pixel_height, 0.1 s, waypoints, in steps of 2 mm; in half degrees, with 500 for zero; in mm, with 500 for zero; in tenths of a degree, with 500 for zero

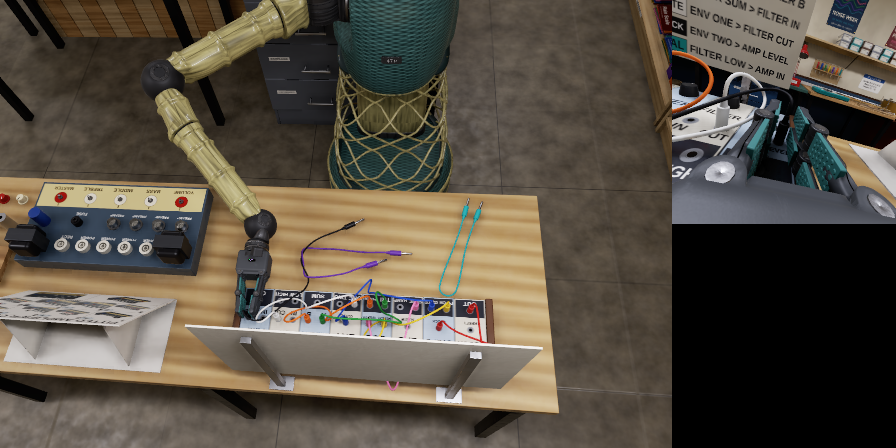R -309 1241 424, -8 0 -100, -100 0 8, 20. Base. Camera 2160, -6 88 46, 100 7 0

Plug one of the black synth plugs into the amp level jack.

R246304462500500499501 B500500500
